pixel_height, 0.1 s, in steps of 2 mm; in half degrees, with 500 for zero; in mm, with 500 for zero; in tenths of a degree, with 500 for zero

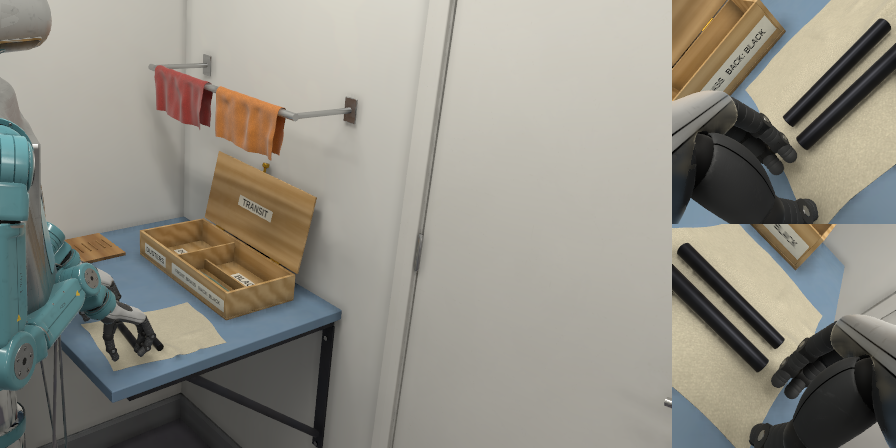R -373 841 1327, 1 100 0, 77 -1 64, 36, tips 15 21 124, 21 72 125, 4 72 125. L -484 842 1482, 0 100 1, -84 1 -55, 36, tips 15 -22 124, 22 -73 125, 4 -72 125. Base. Camera 1675, 3 36 93, 100 -9 0

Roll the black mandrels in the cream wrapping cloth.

R126352414500502501500t500500500i500500500m500500500 L096314414500500500501t500500500i500500500m500500500 B500500500
